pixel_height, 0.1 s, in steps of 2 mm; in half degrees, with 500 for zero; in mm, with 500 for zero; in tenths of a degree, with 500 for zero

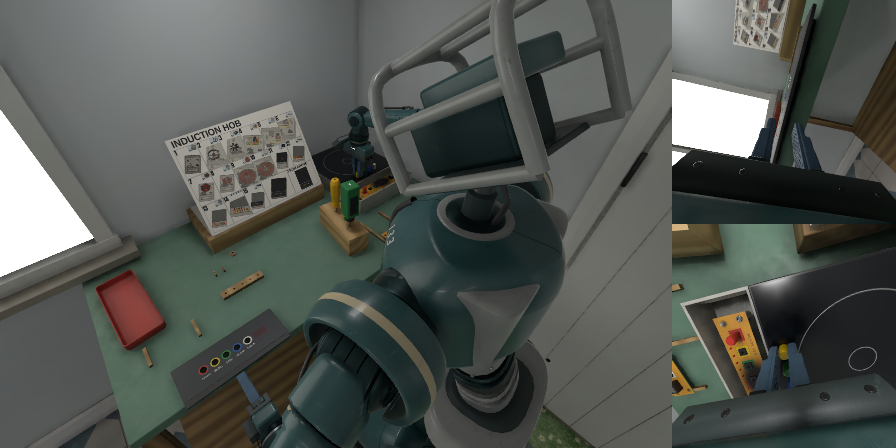R 59 663 1023, -1 100 0, -63 -1 77, 13. L -225 739 307, -63 0 78, 0 100 0, 24. Base. Camera 1488, -2 67 75, 100 3 0

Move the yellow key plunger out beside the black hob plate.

R357171413500500500511 L244381375 B500500500
